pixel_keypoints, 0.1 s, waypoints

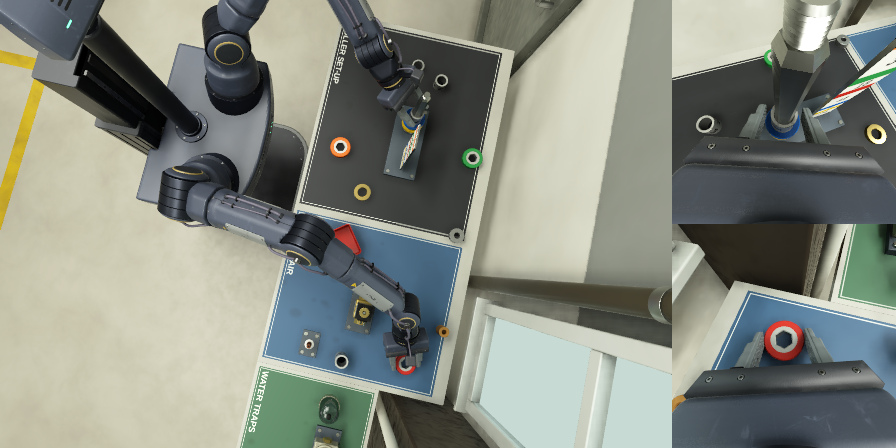R 189 379 1203, 10 77 64, -99 14 -1, 57. L 212 -290 1161, 57 49 67, -60 80 -8, 50. Base. Camera 1252, 0 -9 -100

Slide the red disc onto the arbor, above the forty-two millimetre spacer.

R568666500580703500555709500 L558286499571350500587319500 B500500500
